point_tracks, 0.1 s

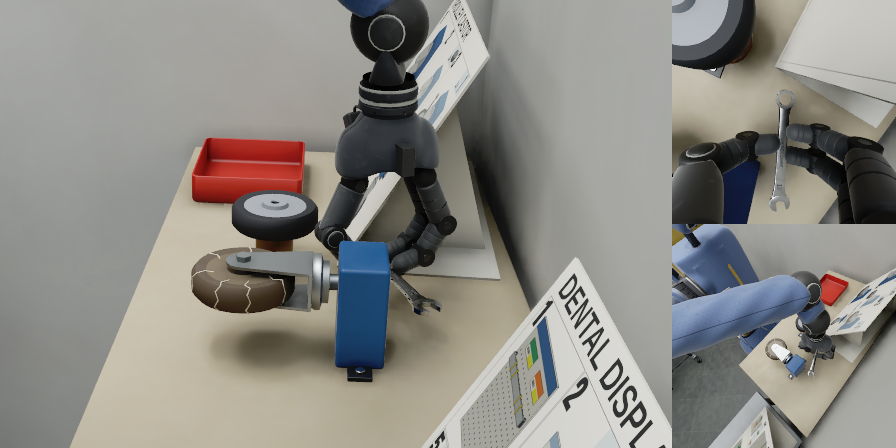R 53 46 1050, 0 91 41, 92 -16 36, 5, tips 0 -16 159, 15 12 161, -15 12 161. Base. Camera 494, 4 -92 -39
0: (386.0, 161.8, 1.001)
1: (373.4, 267.5, 1.046)
2: (394.3, 263.4, 1.055)
3: (0.000, -0.016, 0.159)
4: (0.015, 0.012, 0.161)
5: (-0.015, 0.012, 0.161)
base: (0.000, 0.000, 0.000)

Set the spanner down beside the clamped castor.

0: (385.6, 188.8, 1.018)
1: (376.2, 291.0, 1.064)
2: (393.4, 288.4, 1.069)
3: (0.000, -0.009, 0.155)
4: (0.015, 0.007, 0.158)
5: (-0.015, 0.006, 0.158)
